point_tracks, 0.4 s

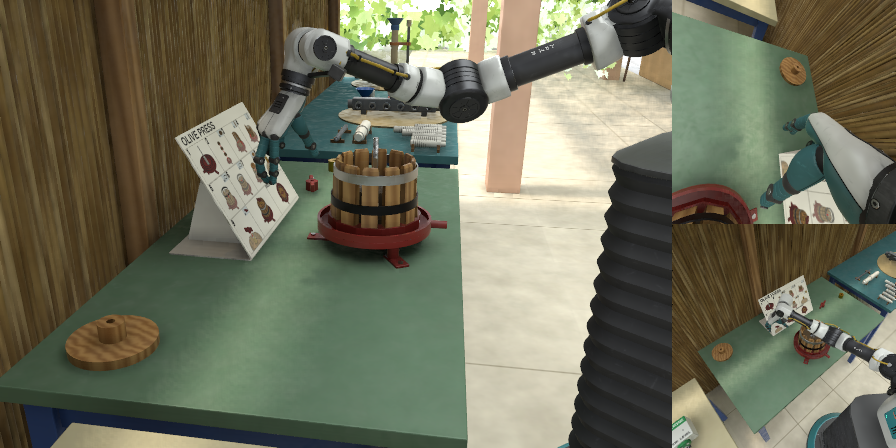R -86 -117 1219, 18 82 55, -72 49 -49, 96, tips 15 -12 123, 24 104 125, 6 106 125, -10 40 66, -21 39 60. Base. Camera 560, 0 -93 -36
0: (276.8, 106.9, 1.153)
1: (312.9, 150.6, 1.247)
2: (268.0, 176.8, 1.190)
3: (0.015, -0.012, 0.123)
4: (0.024, 0.104, 0.125)
5: (0.006, 0.106, 0.125)
6: (-0.010, 0.040, 0.066)
7: (-0.021, 0.039, 0.060)
base: (0.000, 0.000, 0.000)

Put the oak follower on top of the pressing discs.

0: (276.4, 107.2, 1.153)
1: (312.6, 150.8, 1.247)
2: (267.7, 177.0, 1.190)
4: (0.024, 0.106, 0.124)
5: (0.007, 0.107, 0.125)
6: (-0.010, 0.041, 0.066)
base: (0.082, -0.021, 0.107)
